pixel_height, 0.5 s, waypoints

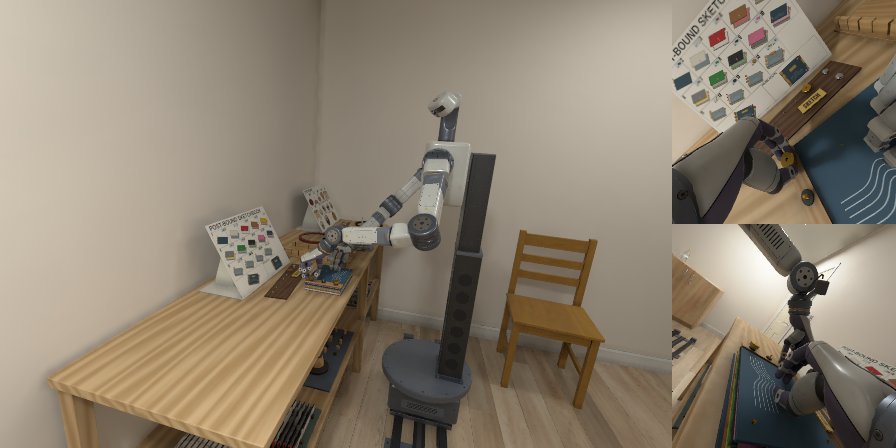R 26 541 1330, -32 74 -58, -36 -67 -65, 9, tips 15 38 121, 24 61 125, 7 61 125, -10 40 66, -21 39 59. L -70 536 1229, 0 100 0, 93 0 -36, 14, tips 18 -32 124, 23 -62 125, 6 -59 124, -10 -42 56, -22 -42 51. Base. Camera 590, 1 25 97, 100 -5 0

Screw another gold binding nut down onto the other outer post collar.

R334271035502501499530t499469505i500500500m500500500r500500500l500500500 L310276054501524500486t498464482i497517493m499513493r500499499l500500500 B500500500
